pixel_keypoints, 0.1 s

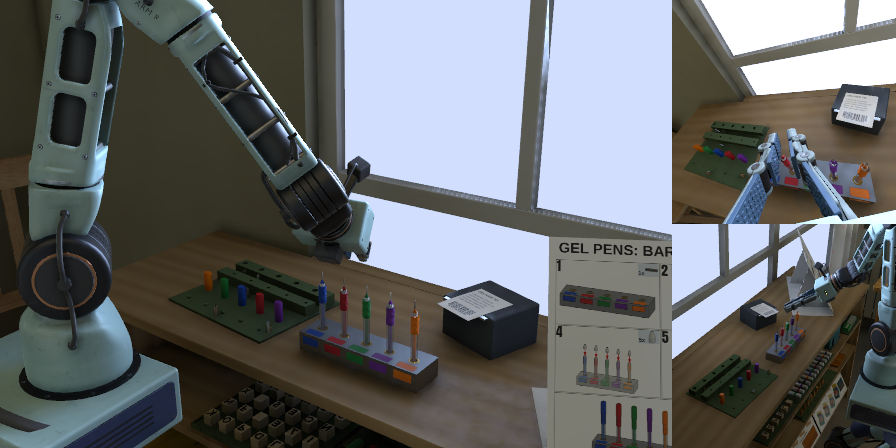R 28 40 1190, 20 27 94, 96 15 -25, 14. Camera 644, -1 -94 -34

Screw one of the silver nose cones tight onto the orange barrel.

R501504501506532501527537501
